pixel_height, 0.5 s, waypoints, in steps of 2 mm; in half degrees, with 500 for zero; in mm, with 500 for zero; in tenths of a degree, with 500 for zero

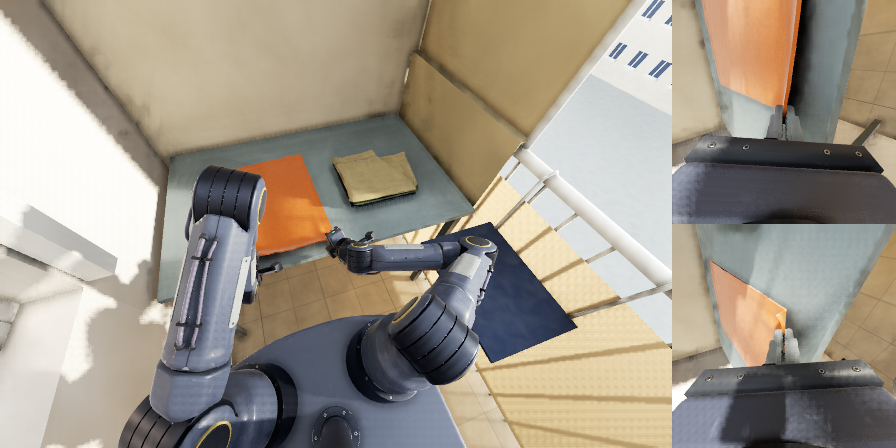R -22 734 439, -38 64 66, 44 76 -48, 3. L -273 734 372, -16 64 75, 13 77 -63, 4. Base. Camera 1542, 0 83 56, 100 0 0

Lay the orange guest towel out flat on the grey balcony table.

R329237404501500500517 L254254404501500500516 B500500500
